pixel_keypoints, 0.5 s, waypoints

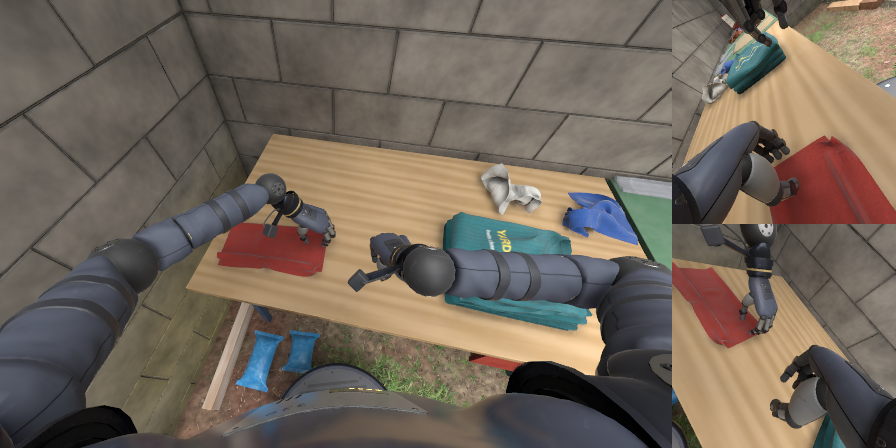R 98 99 595, 0 57 82, -23 -80 56, 16, tips 15 25 124, 15 69 125, 7 43 74, -10 40 66, -22 39 59. L -61 51 758, -5 57 82, -99 -10 1, 36, tips 15 -21 124, 21 -72 126, 4 -73 125, -13 -73 122, -27 -75 110. Base. Head -5 55. Camera 1497, 0 -57 -82

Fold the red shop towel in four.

R549522499543575496537550503t500500500i500500500m500500500r500500499l500500500 L483492513472525512494529511t500500500i500500500m500500500r500500500l500500500 B500500500 E501500
